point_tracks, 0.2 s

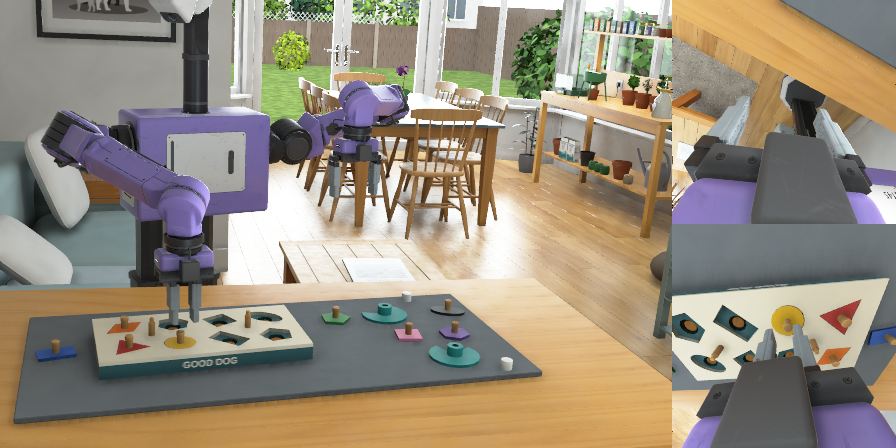R -273 163 1478, -5 96 26, -90 7 -42, 26. L 41 -79 1929, -5 96 26, -87 9 -48, 94. Base. Camera 658, 5 -96 -26
0: (183.0, 250.2, 1.446)
1: (195.6, 312.6, 1.487)
2: (170.2, 315.6, 1.468)
10: (355.6, 138.7, 1.897)
11: (331.4, 191.1, 1.901)
12: (373.4, 187.8, 1.956)
base: (0.000, 0.000, 0.000)

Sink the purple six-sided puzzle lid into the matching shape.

0: (183.8, 249.9, 1.447)
1: (196.3, 312.3, 1.488)
2: (170.9, 315.3, 1.468)
10: (355.8, 138.7, 1.898)
11: (331.6, 191.1, 1.902)
12: (373.5, 187.9, 1.957)
base: (0.000, 0.000, 0.038)
